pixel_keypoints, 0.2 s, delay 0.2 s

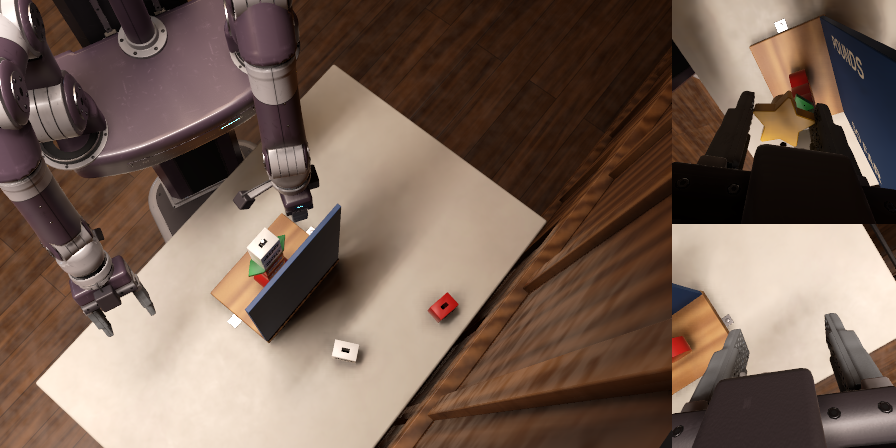R -372 166 1219, 22 66 72, -88 45 -15, 71. L -77 -43 1258, 0 28 96, 32 91 -27, 52. Base. Camera 1487, 1 -30 -96

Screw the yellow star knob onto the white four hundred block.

R262576500 L422475446436530452422481450 B500500500
